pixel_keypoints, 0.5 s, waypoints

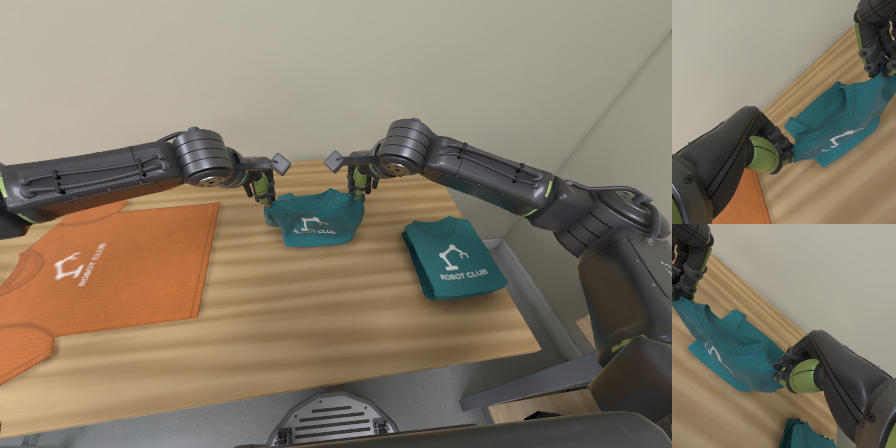R 46 -71 597, -7 61 79, -26 -78 57, 0, tips 16 40 125, 23 54 126, 3 50 127, -13 47 121, -28 49 109. L -147 -57 586, 8 60 79, -9 80 -60, 0, tips 14 -35 125, 19 -49 125, 4 -48 126, -13 -47 122, -28 -49 109. Base. Head -5 50. Camera 592, 0 -64 -77

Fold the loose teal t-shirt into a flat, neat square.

R528386502t501523491i497486494m501492496r500500500l500500500 L416395501432466501434456501t503477492i500513495m501505498r500500500l500499500 B437500500 E499500
